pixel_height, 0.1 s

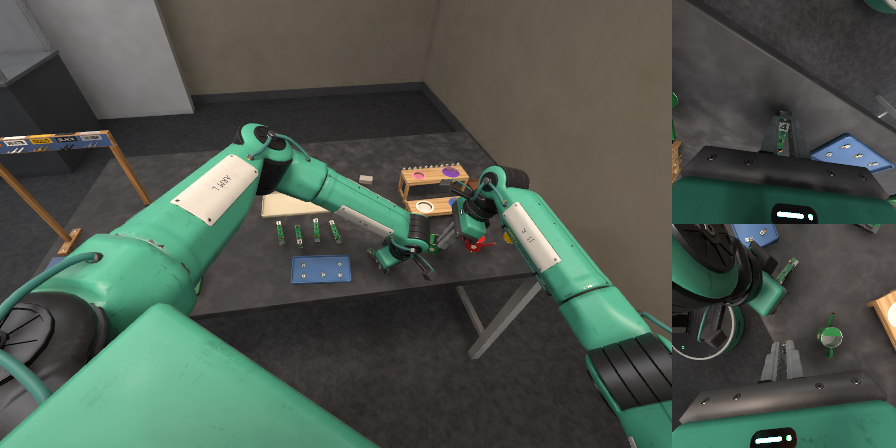R 273 582 502, -33 94 6, 18 0 98, 8. L 142 700 513, -16 95 26, -87 -1 -49, 14. Camera 725, 0 72 70, 100 0 0

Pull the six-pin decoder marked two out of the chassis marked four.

R442241142500500500492 L385265026500500500486
